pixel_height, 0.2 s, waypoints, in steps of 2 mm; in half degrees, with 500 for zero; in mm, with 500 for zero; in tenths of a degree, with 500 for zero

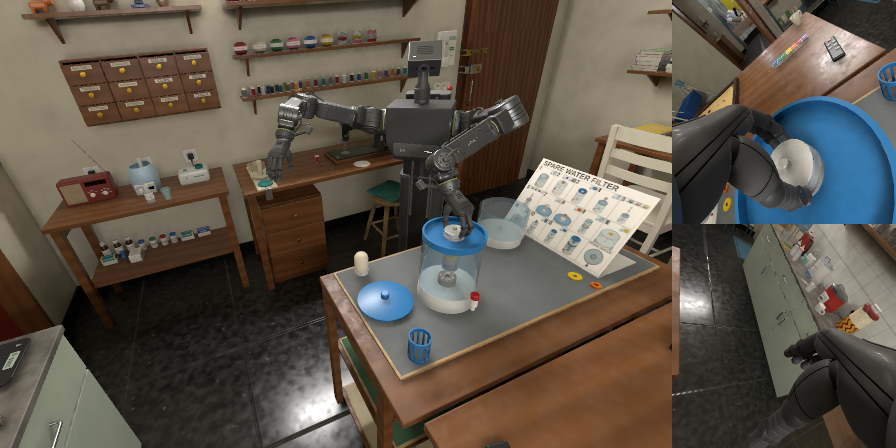R -208 438 1087, 0 100 -1, -39 -1 -92, 81, tips 13 -10 103, 18 89 104, 3 90 105, -11 90 102, -24 88 86. L 314 545 835, -1 100 0, -51 -1 86, 50, tips 13 -6 105, 20 -69 105, 5 -70 105, -8 -33 53, -18 -33 48. Base. Camera 1570, -3 52 86, 100 7 0

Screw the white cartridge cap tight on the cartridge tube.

R284173566 L454229511500506500485t502464492i498518497m500517496r500500499l501500499 B500500500
